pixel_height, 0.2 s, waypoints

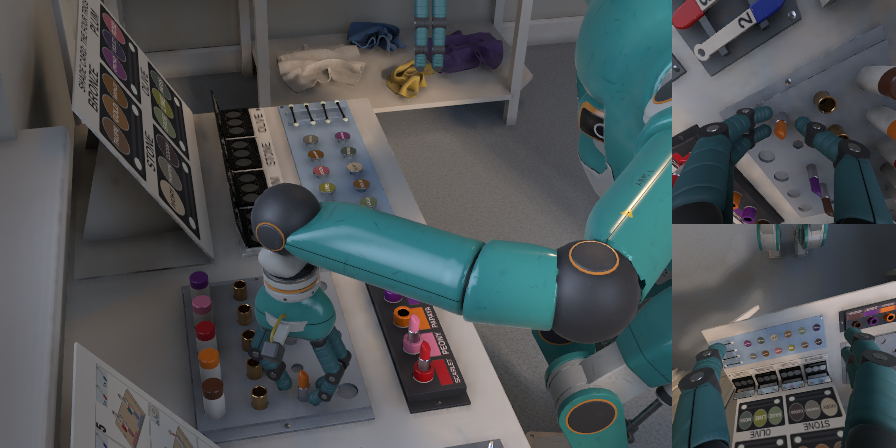R 126 561 1182, 0 100 0, 0 0 -100, 126, tips 0 -75 146, 12 74 147, -12 74 147. L -37 787 741, 4 100 -1, -94 4 33, 25, tips 0 21 146, 12 -20 146, -12 -21 146. Camera 816, 0 60 80, 100 0 0

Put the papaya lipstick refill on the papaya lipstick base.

R424035256 L300383027500500500491t500495500i500505500m500504500
